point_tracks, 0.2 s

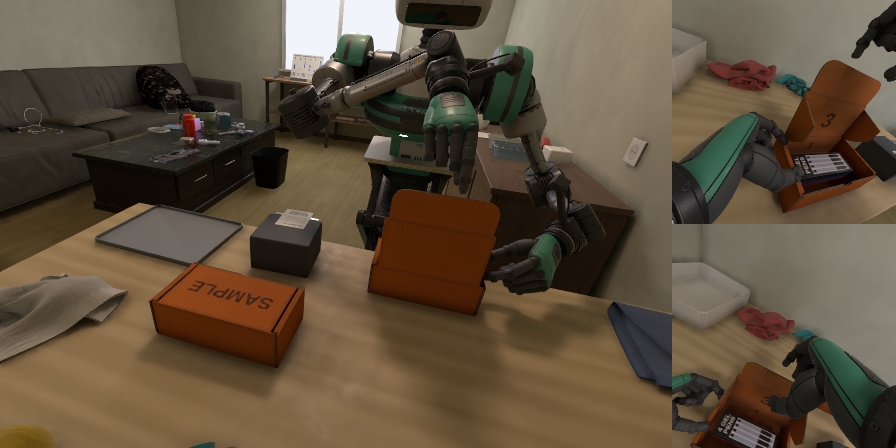R 194 -67 525, 8 96 27, -22 28 -93, 32, tips 15 14 124, 15 80 125, 7 43 74, -10 41 66, -22 39 59. L 273 85 619, -89 31 34, 21 -37 90, 24, tips 23 -19 124, 19 -72 125, 6 -44 72, -10 -41 64, -21 -39 58. Base. Camera 412, 8 -88 -46
0: (461.8, 97.4, 0.493)
1: (458.2, 176.8, 0.550)
2: (462.2, 182.3, 0.501)
3: (0.015, 0.014, 0.124)
4: (0.015, 0.080, 0.125)
5: (0.007, 0.043, 0.074)
6: (-0.010, 0.041, 0.066)
7: (-0.022, 0.039, 0.059)
10: (557.6, 251.1, 0.578)
11: (482.4, 263.8, 0.639)
12: (486.9, 275.8, 0.599)
13: (0.023, -0.019, 0.124)
14: (0.019, -0.072, 0.125)
15: (0.006, -0.044, 0.072)
16: (-0.010, -0.041, 0.064)
17: (-0.021, -0.039, 0.058)
base: (0.000, 0.000, 0.000)

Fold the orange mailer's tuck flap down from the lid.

0: (461.7, 106.4, 0.491)
1: (458.0, 185.1, 0.548)
2: (462.1, 191.5, 0.499)
7: (-0.021, 0.040, 0.059)
10: (554.2, 257.8, 0.583)
11: (480.2, 269.9, 0.646)
12: (484.3, 282.9, 0.606)
13: (0.015, -0.020, 0.124)
14: (0.015, -0.074, 0.125)
15: (0.006, -0.044, 0.073)
